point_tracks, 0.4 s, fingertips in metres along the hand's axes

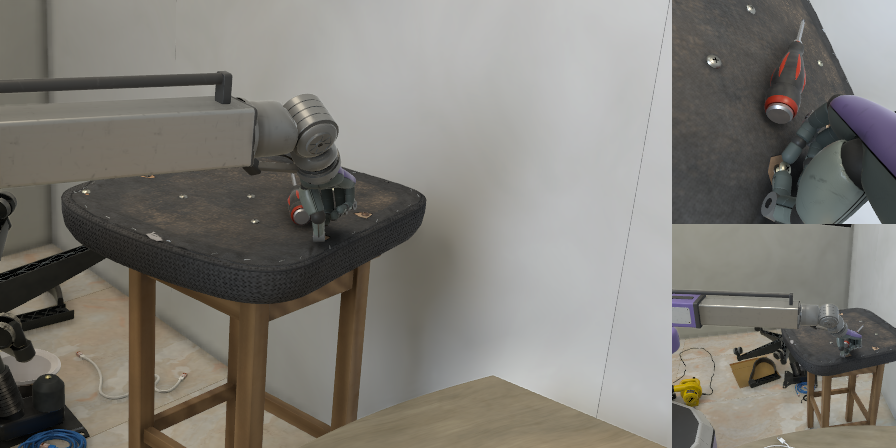R -20 20 1608, 11 94 33, 9 -35 93, 0, tips 18 36 104, 19 60 104, 6 37 87, -9 31 78, -18 32 70. Camera 783, 7 -93 -35
0: (311.9, 159.3, 1.568)
1: (320.9, 238.9, 1.599)
2: (322.3, 234.1, 1.617)
3 thumb: (0.018, 0.036, 0.104)
4 index: (0.019, 0.060, 0.104)
5 middle: (0.006, 0.037, 0.087)
6 ring: (-0.009, 0.031, 0.078)
7 little: (-0.018, 0.032, 0.070)

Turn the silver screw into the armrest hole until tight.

0: (314.0, 159.6, 1.570)
1: (319.5, 239.8, 1.599)
2: (322.8, 235.2, 1.617)
3 thumb: (0.018, 0.037, 0.102)
4 index: (0.019, 0.055, 0.102)
5 middle: (0.006, 0.035, 0.083)
6 ring: (-0.009, 0.030, 0.074)
7 little: (-0.017, 0.031, 0.067)
